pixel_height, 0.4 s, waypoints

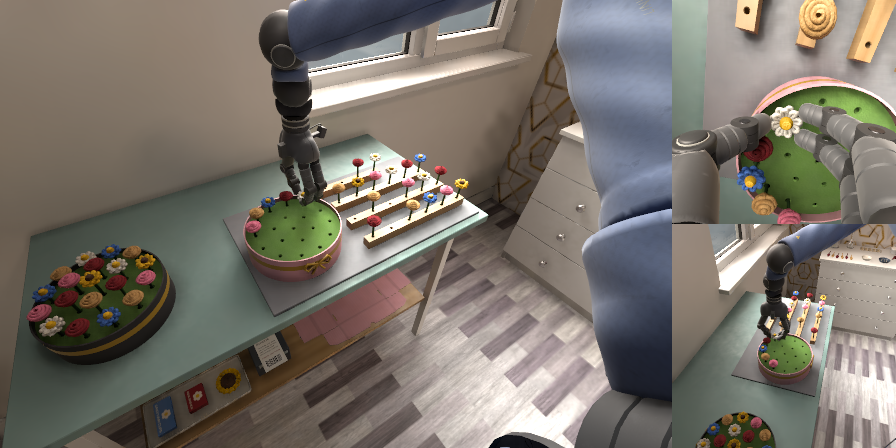R -87 487 647, 0 100 0, 67 0 -75, 26, tips 0 -24 176, 15 25 177, -15 23 177. Base. Camera 596, 0 68 73, 100 0 0

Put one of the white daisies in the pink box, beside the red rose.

R301191110500500500506t500496500i500504500m500504500 B500500500
